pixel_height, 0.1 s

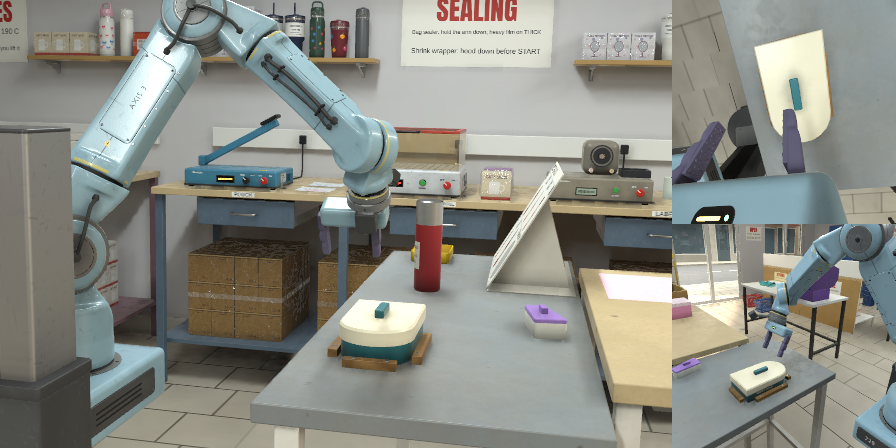R 65 238 1349, 10 89 44, 97 0 -23, 72. Camera 410, 0 15 99, 100 -2 0

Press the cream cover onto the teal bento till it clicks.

R363247173500500500500
